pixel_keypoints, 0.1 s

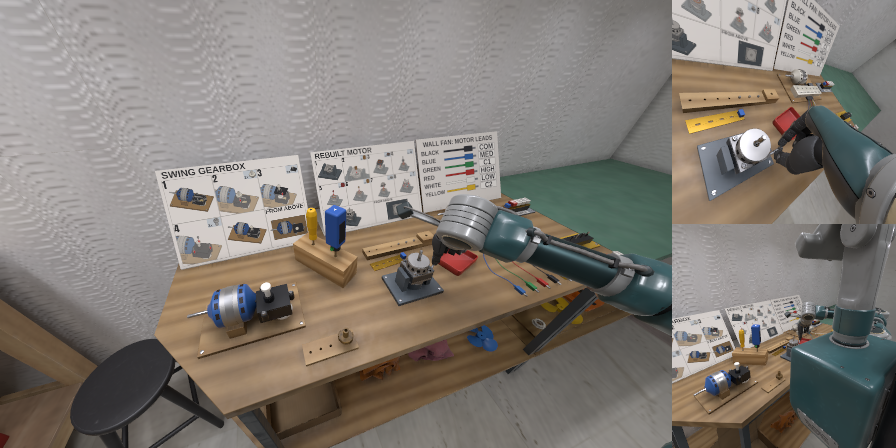R 249 83 557, 1 76 65, 52 -56 65, 0, tips 15 36 124, 16 58 125, 7 44 72, -10 40 64, -21 39 58. Base. Head -9 36. Camera 1363, 0 -81 -59

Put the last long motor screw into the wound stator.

R613496500597554503599546503t500502500i500498500m500500500r500500500l500500500 B500500500
